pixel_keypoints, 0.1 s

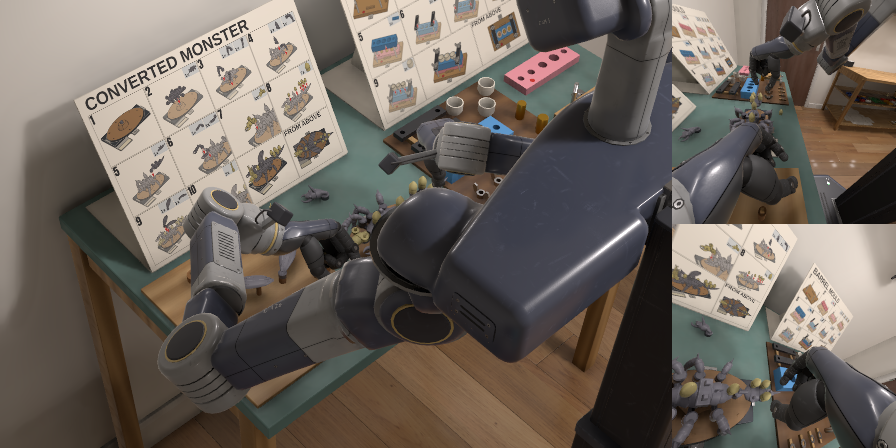R 156 -83 1761, 8 54 84, -20 -82 54, 13, tips 15 27 124, 15 66 125, 6 43 74, -10 40 66, -22 39 59. L 20 83 1651, 57 78 24, -57 60 -56, 13, tips 15 -27 125, 15 -67 126, 7 -44 74, -10 -40 66, -21 -39 60. Base. Camera 1345, 1 -68 -73

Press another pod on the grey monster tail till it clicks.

R594334510591426503590399507i499500500m500500500r500500500l500500500 L466488500505593499520570501t500500500i500500500m500500500l499500499 B500500500
